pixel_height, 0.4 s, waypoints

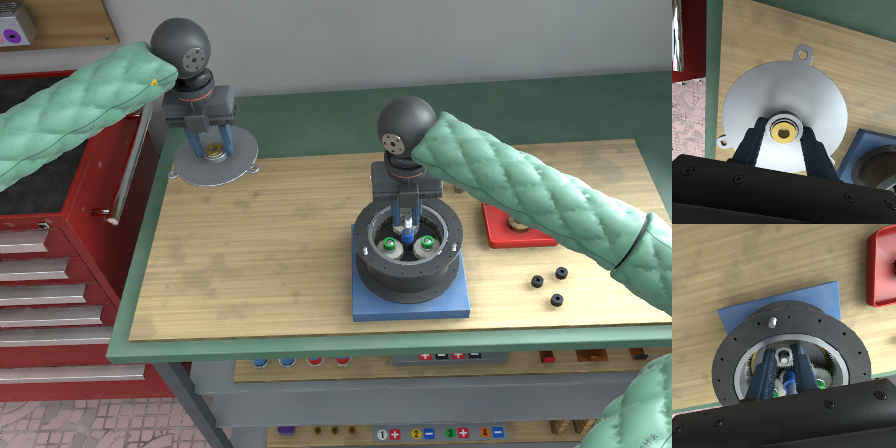R 55 803 663, 0 100 0, 100 0 0, 21. L -277 719 775, 0 100 0, 100 0 0, 43. Camera 930, -6 77 63, 100 8 0

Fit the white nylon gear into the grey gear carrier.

R405217126500500500515 L213147212500500500490
